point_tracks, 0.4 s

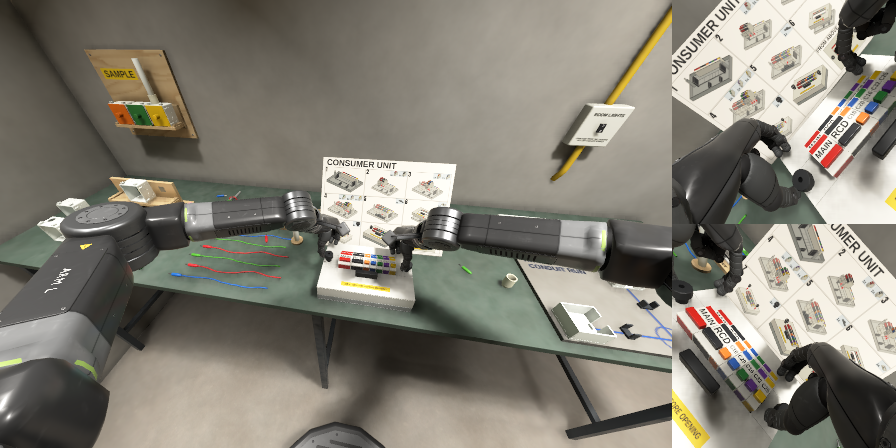R 181 96 642, 1 77 64, -15 -63 76, 47, tips 17 12 125, 24 74 125, 6 74 125, -10 40 66, -22 40 59. L -21 67 675, 0 77 64, -46 57 -68, 47, tips 12 -12 125, 24 -74 125, 6 -74 125, -10 -40 66, -21 -39 59. Base. Head 10 39. Camera 574, 0 -76 -64
0: (406.7, 224.4, 0.565)
1: (402.8, 265.5, 0.616)
2: (394.3, 248.1, 0.667)
3: (0.017, 0.012, 0.125)
4: (0.024, 0.074, 0.125)
5: (0.006, 0.074, 0.125)
6: (-0.010, 0.040, 0.066)
7: (-0.022, 0.040, 0.059)
10: (327.2, 213.6, 0.598)
11: (322.5, 252.6, 0.652)
12: (333.4, 238.4, 0.698)
13: (0.012, -0.012, 0.125)
14: (0.024, -0.074, 0.125)
15: (0.006, -0.074, 0.125)
16: (-0.010, -0.040, 0.066)
17: (-0.021, -0.039, 0.059)
base: (0.000, 0.000, 0.000)
head: (0.169, 0.680)

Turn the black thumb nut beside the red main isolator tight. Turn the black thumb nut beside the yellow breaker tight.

0: (412.1, 220.7, 0.577)
1: (406.9, 259.4, 0.634)
2: (400.0, 246.1, 0.674)
3: (0.015, 0.027, 0.123)
4: (0.024, 0.075, 0.125)
10: (335.2, 213.2, 0.600)
11: (331.3, 250.4, 0.659)
12: (339.3, 239.4, 0.695)
13: (0.015, -0.027, 0.123)
14: (0.023, -0.075, 0.125)
base: (0.001, 0.000, 0.000)
head: (0.167, 0.680)
